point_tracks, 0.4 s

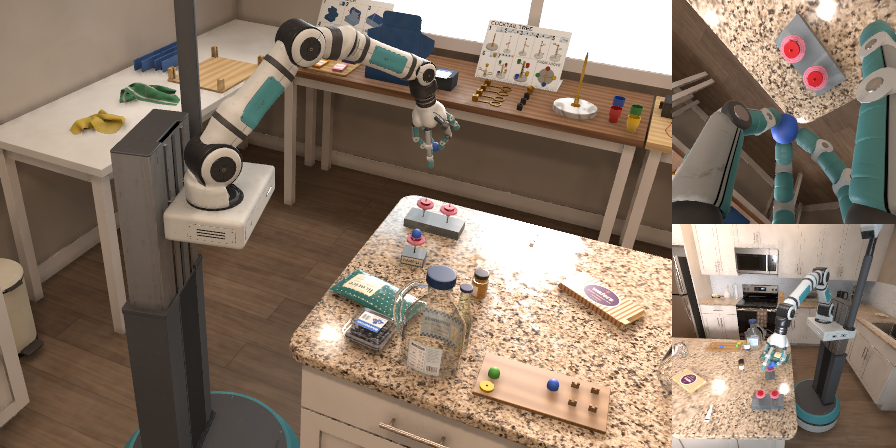R 296 -239 2154, 25 73 63, -83 -17 52, 23, tips 0 -18 147, 96 -31 142, 11 17 147, -12 16 147, -93 -30 143. Base. Camera 1204, 4 -85 -52
0: (427.1, 110.0, 2.078)
1: (440.3, 144.1, 2.143)
2: (427.4, 142.5, 2.165)
3: (0.000, -0.018, 0.147)
4: (0.096, -0.031, 0.142)
5: (0.011, 0.017, 0.147)
6: (-0.012, 0.016, 0.147)
7: (-0.093, -0.030, 0.143)
base: (0.000, 0.000, 0.000)

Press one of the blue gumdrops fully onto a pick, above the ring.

0: (431.4, 136.8, 2.151)
1: (432.7, 173.1, 2.210)
2: (424.7, 170.6, 2.223)
3: (0.000, -0.013, 0.144)
5: (0.009, 0.012, 0.144)
6: (-0.009, 0.012, 0.145)
